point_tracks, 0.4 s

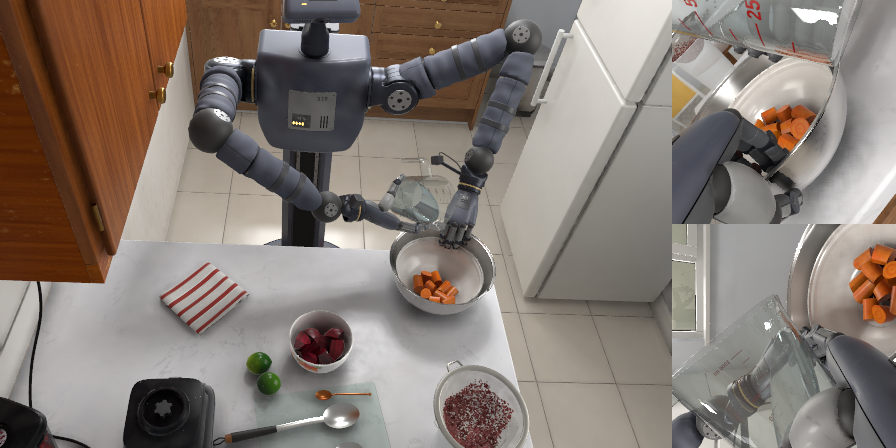R 189 -64 1454, 75 -56 35, 56 82 10, 96, tips 14 -7 123, 20 122 112, 3 113 122, -13 111 118, -28 111 98. L 285 41 1565, -15 78 60, 34 -53 78, 11, tips 15 -34 124, 21 -59 125, 4 -60 125, -13 -60 121, -27 -56 109. Camera 1235, 8 -68 -73
0: (376.9, 224.3, 1.412)
1: (399.9, 176.5, 1.448)
2: (426.2, 216.1, 1.460)
3: (0.014, -0.007, 0.123)
4: (0.020, 0.122, 0.112)
5: (0.003, 0.113, 0.122)
6: (-0.013, 0.111, 0.118)
7: (-0.028, 0.111, 0.098)
10: (457.0, 201.5, 1.493)
11: (445.8, 235.5, 1.577)
12: (443.5, 242.0, 1.553)
13: (0.015, -0.034, 0.124)
14: (0.021, -0.059, 0.125)
15: (0.004, -0.060, 0.125)
16: (-0.013, -0.060, 0.121)
17: (-0.027, -0.056, 0.109)

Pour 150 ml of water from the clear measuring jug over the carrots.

0: (376.9, 223.8, 1.412)
1: (399.9, 176.2, 1.447)
2: (426.2, 215.5, 1.459)
3: (0.017, 0.017, 0.127)
4: (0.019, 0.113, 0.117)
5: (0.004, 0.099, 0.124)
10: (456.9, 201.3, 1.492)
11: (445.3, 236.3, 1.573)
12: (443.8, 240.6, 1.557)
13: (0.016, -0.044, 0.121)
14: (0.021, -0.053, 0.123)
15: (0.004, -0.059, 0.124)
16: (-0.013, -0.059, 0.121)
17: (-0.028, -0.056, 0.109)
